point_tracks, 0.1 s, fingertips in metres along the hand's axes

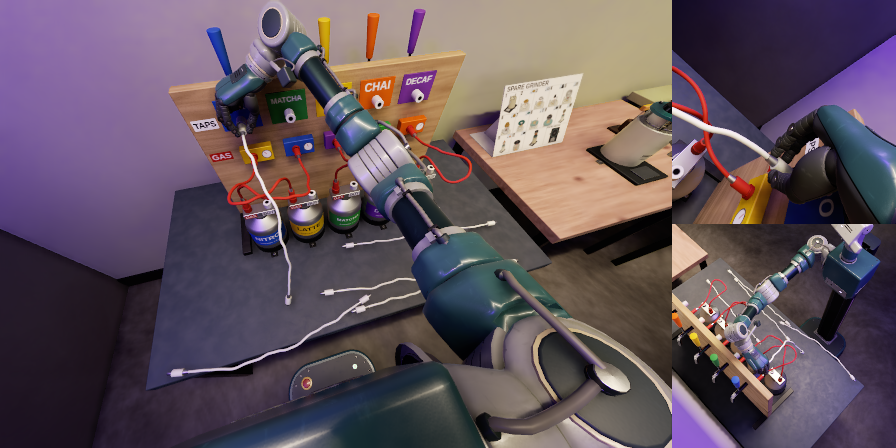R -232 -233 549, -21 50 84, -91 21 -35, 13, tips 16 30 124, 24 58 126, 6 59 126, -10 43 56, -22 42 51. Base. Head -16 56. Camera 721, 0 -56 -83
0: (231.8, 76.7, 0.448)
1: (247.6, 127.5, 0.555)
2: (233.2, 128.3, 0.543)
3 thumb: (0.016, 0.030, 0.124)
4 index: (0.024, 0.058, 0.126)
5 middle: (0.006, 0.059, 0.126)
6 ring: (-0.010, 0.043, 0.056)
7 little: (-0.022, 0.042, 0.051)
base: (0.000, 0.000, 0.000)
head: (-0.283, 0.978)

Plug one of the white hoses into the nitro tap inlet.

0: (231.9, 76.9, 0.448)
1: (248.1, 127.8, 0.555)
2: (232.9, 128.7, 0.542)
3 thumb: (0.017, 0.029, 0.124)
4 index: (0.023, 0.059, 0.126)
5 middle: (0.007, 0.061, 0.126)
7 little: (-0.021, 0.042, 0.051)
base: (0.000, 0.000, -0.001)
